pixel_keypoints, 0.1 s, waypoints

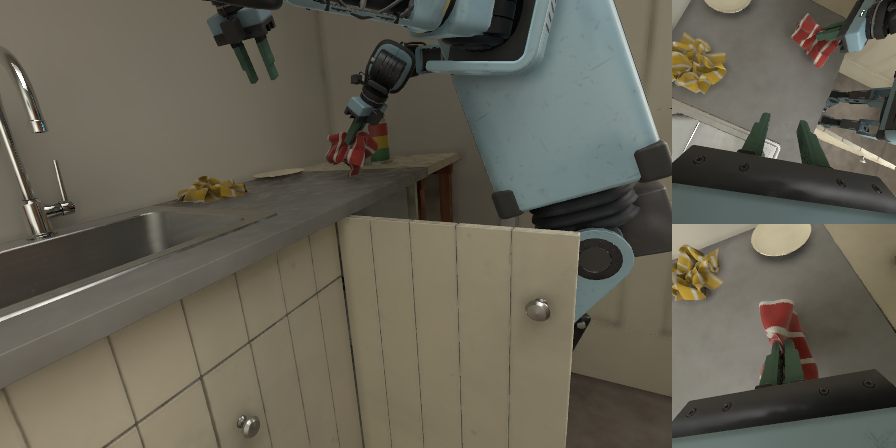R 41 -236 977, -40 66 63, 65 -28 70, 5. L -150 -306 717, 27 71 65, 92 0 -39, 38. Base. Camera 1064, -12 -96 -26

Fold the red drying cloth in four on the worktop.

R533313498512370502515370496 L399182502438273501415280501
